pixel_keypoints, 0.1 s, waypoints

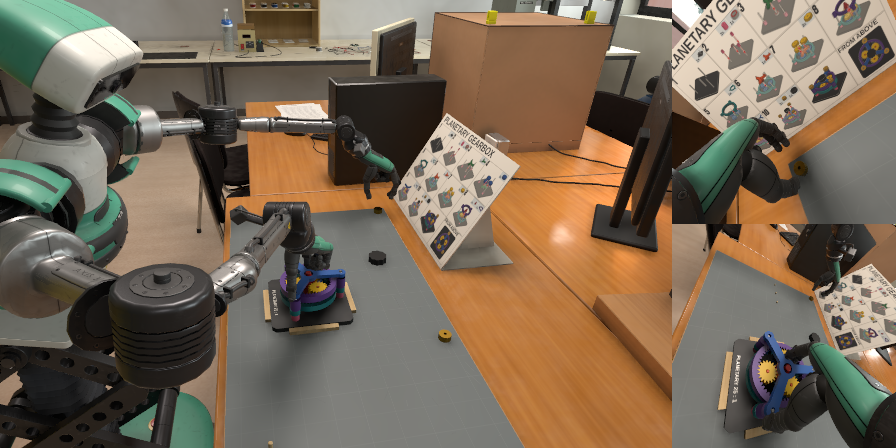R -68 115 934, -5 89 46, 33 -42 85, 88, tips 15 -2 124, 24 101 125, 7 101 125, -10 43 56, -22 42 51. L 126 -85 1339, -2 87 49, -99 7 -15, 47, tips 15 -16 124, 24 -78 125, 6 -78 125, -10 -41 66, -21 -39 59. Base. Camera 1377, 2 -87 -49

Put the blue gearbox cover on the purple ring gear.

R464508506455607510474571497t500515501i499493501m500495501r500500500l501499500 L545396500532455501552453499t500500500i500499500m500500500r500500500l500500500 B500500500
